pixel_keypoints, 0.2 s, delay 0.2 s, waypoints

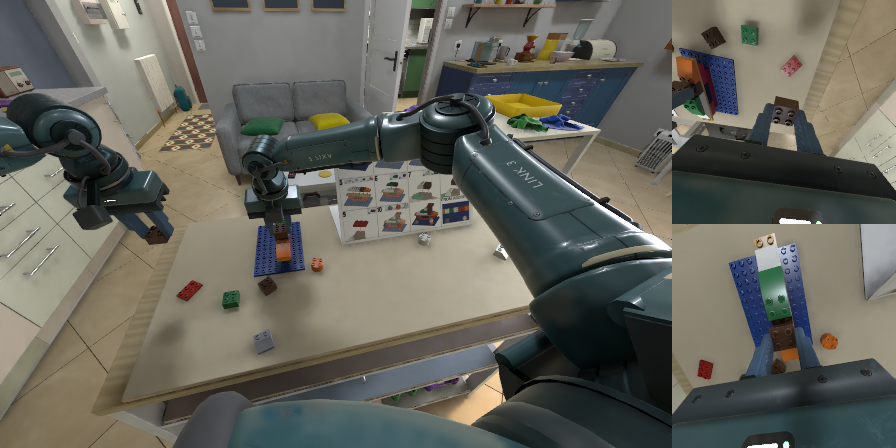R -136 11 589, -5 61 79, 98 -11 14, 30. L -338 12 453, -3 61 79, -99 11 -12, 30. Base. Head -23 40. Camera 504, 0 -76 -64

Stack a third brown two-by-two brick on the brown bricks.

R437456524440507524448506517 L275436501315509504326507497 B500500500 E502500
